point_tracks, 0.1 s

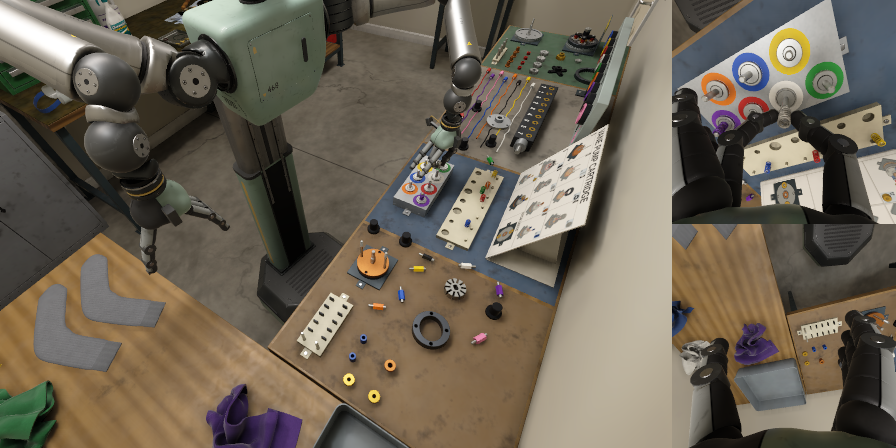R -290 33 661, 6 62 79, 68 -60 42, 126, tips 0 -75 145, 23 74 147, 0 74 147, -23 74 147. L 348 -205 1157, 1 63 78, 89 -36 28, 11, tips 0 16 145, 23 -94 136, 0 -13 147, -23 -93 137. Base. Camera 1789, -6 -62 -78
0: (155.3, 198.3, 0.567)
1: (150.1, 264.8, 0.631)
2: (216.0, 217.8, 0.692)
3: (0.000, -0.075, 0.145)
4: (0.023, 0.074, 0.147)
5: (0.000, 0.074, 0.147)
6: (-0.023, 0.074, 0.147)
10: (446.8, 132.3, 1.064)
11: (441.9, 160.6, 1.162)
12: (434.5, 163.5, 1.153)
13: (0.000, 0.016, 0.145)
14: (0.023, -0.094, 0.136)
15: (0.000, -0.013, 0.147)
16: (-0.023, -0.093, 0.137)
base: (0.000, 0.000, 0.000)

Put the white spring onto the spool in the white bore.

0: (155.1, 197.9, 0.568)
1: (149.9, 264.4, 0.631)
2: (215.8, 217.5, 0.692)
10: (446.6, 133.0, 1.066)
11: (440.5, 161.7, 1.162)
12: (435.7, 163.6, 1.157)
13: (0.000, 0.013, 0.144)
15: (0.000, -0.008, 0.145)
16: (-0.023, -0.097, 0.133)
